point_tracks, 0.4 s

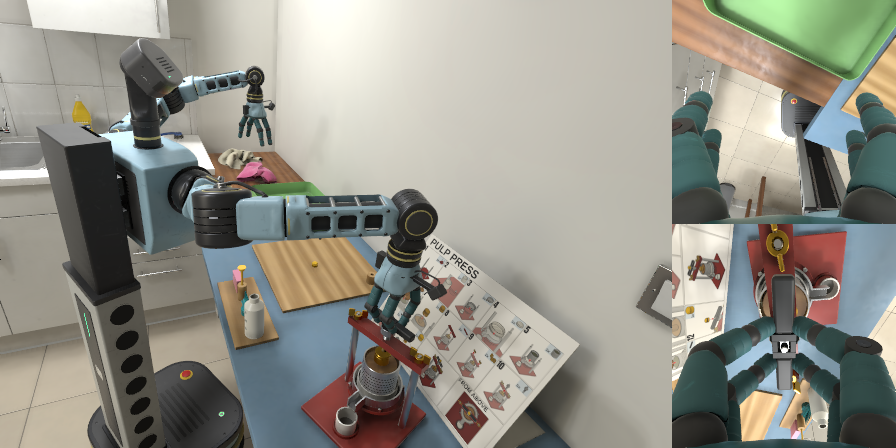R 103 180 713, -10 89 44, -75 23 -62, 11, tips 19 -13 130, 19 13 130, -19 13 131, -19 -13 131. L -308 -326 1430, -10 89 44, 75 36 -56, 112, tips 19 66 131, 19 -66 131, -19 -66 131, -19 66 131. Base. Camera 1508, 10 -89 -45
0: (400.5, 264.6, 0.660)
1: (394.6, 314.9, 0.723)
2: (384.0, 321.1, 0.704)
3: (0.019, -0.013, 0.130)
4: (0.019, 0.013, 0.130)
5: (-0.019, 0.013, 0.131)
6: (-0.019, -0.013, 0.131)
10: (254.0, 104.6, 1.377)
11: (265.1, 141.3, 1.393)
12: (243.3, 133.2, 1.467)
13: (0.019, 0.066, 0.131)
14: (0.019, -0.066, 0.131)
15: (-0.019, -0.066, 0.131)
16: (-0.019, 0.066, 0.131)
base: (0.000, 0.000, 0.000)

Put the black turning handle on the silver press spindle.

0: (400.1, 265.9, 0.662)
1: (392.5, 316.9, 0.722)
2: (385.6, 321.0, 0.710)
3: (0.019, -0.003, 0.126)
4: (0.019, -0.003, 0.122)
5: (-0.019, -0.006, 0.122)
6: (-0.019, 0.006, 0.122)
10: (254.0, 104.6, 1.377)
11: (265.1, 141.3, 1.394)
12: (243.3, 133.2, 1.467)
